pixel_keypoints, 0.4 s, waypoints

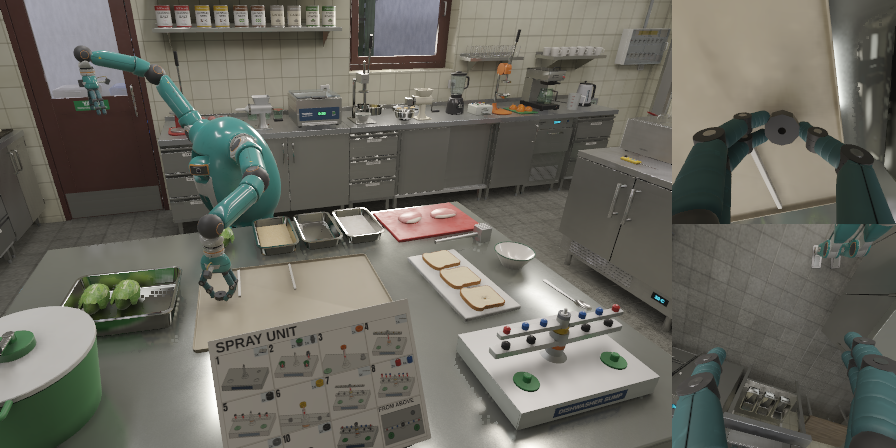R -1095 -525 1935, 0 90 44, 67 33 -67, 126, tips 0 -75 146, 12 74 147, -12 74 147. L -363 218 1319, -1 90 44, -99 -5 9, 28, tips 0 22 145, 12 -23 146, -12 -24 147. Base. Camera 812, 0 -90 -44

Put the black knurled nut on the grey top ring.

R255287500 L376517475375569475386569476t500487496i500510497m500511497 B500500500
